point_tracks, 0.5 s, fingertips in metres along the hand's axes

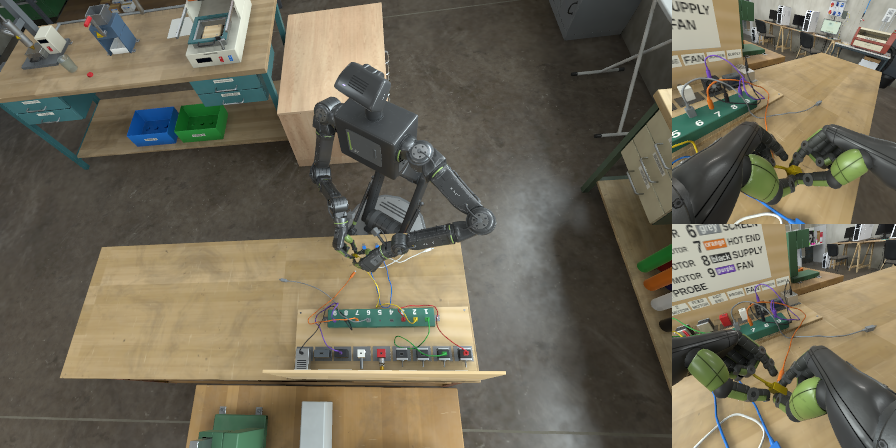R 76 128 1517, 64 65 40, -64 74 -19, 0, tips 15 37 124, 16 58 125, 6 45 63, -10 43 56, -22 42 51. L 89 137 1494, -41 -6 91, 57 -80 20, 12, tips 15 -28 124, 15 -66 125, 7 -43 74, -10 -40 66, -21 -39 60. Base. Camera 1492, -15 -43 -89
0: (334.6, 235.2, 1.470)
1: (354.5, 251.6, 1.519)
2: (351.5, 255.2, 1.516)
3 thumb: (0.015, 0.037, 0.124)
4 index: (0.016, 0.058, 0.125)
5 middle: (0.006, 0.045, 0.063)
6 ring: (-0.010, 0.043, 0.056)
7 little: (-0.022, 0.042, 0.051)
10: (371.0, 260.6, 1.385)
11: (358.6, 252.9, 1.497)
12: (354.4, 259.2, 1.491)
13 thumb: (0.015, -0.028, 0.124)
14 index: (0.015, -0.066, 0.125)
15 middle: (0.007, -0.043, 0.074)
16 ring: (-0.010, -0.040, 0.066)
17 little: (-0.021, -0.039, 0.060)
base: (0.000, 0.000, 0.000)

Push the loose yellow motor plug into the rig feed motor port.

0: (334.8, 235.1, 1.469)
1: (354.6, 251.6, 1.518)
2: (351.6, 255.2, 1.515)
3 thumb: (0.019, 0.059, 0.115)
4 index: (0.020, 0.036, 0.116)
7 little: (-0.021, 0.042, 0.051)
10: (370.1, 260.1, 1.389)
11: (357.9, 252.5, 1.502)
12: (353.7, 258.8, 1.496)
14 index: (0.015, -0.067, 0.125)
15 middle: (0.006, -0.043, 0.075)
16 ring: (-0.010, -0.040, 0.067)
